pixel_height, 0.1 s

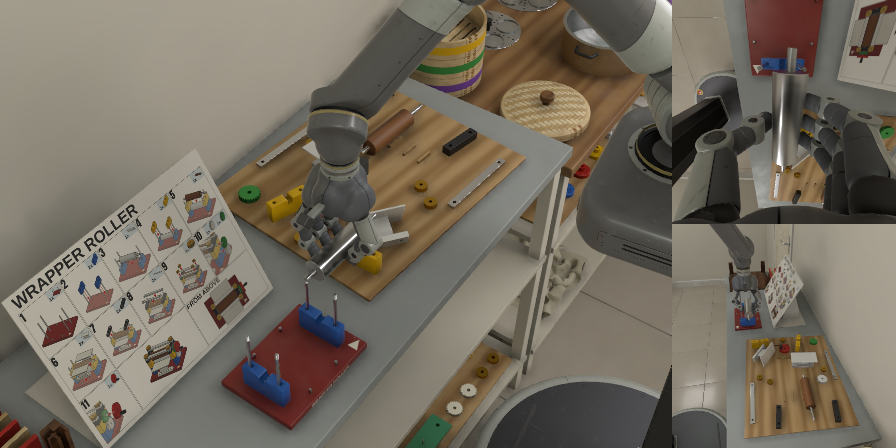R -11 1222 1143, 0 100 1, -78 0 62, 32, tips 0 -25 175, 30 30 178, 0 30 178, -30 30 178. Base. Camera 1397, -1 71 70, 100 2 0

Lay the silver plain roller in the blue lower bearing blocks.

R323261186499499500486t500534483i500479494m500478493r500478493
